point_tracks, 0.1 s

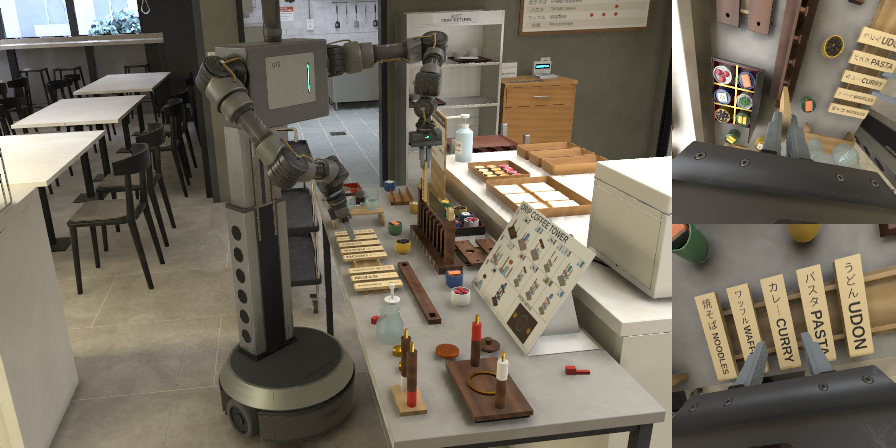R 53 33 2197, 36 86 36, 14 34 -93, 48. L 320 -213 2216, 4 94 35, -99 8 -10, 8. Base. Camera 855, -3 -94 -35
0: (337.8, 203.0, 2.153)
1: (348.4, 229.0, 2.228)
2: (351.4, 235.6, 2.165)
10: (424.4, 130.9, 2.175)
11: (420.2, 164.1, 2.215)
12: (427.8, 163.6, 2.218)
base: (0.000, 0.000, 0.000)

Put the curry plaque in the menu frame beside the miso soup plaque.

0: (338.8, 205.4, 2.157)
1: (349.3, 231.3, 2.233)
2: (352.4, 238.0, 2.169)
10: (424.4, 134.4, 2.179)
11: (421.3, 167.4, 2.220)
12: (426.7, 167.0, 2.222)
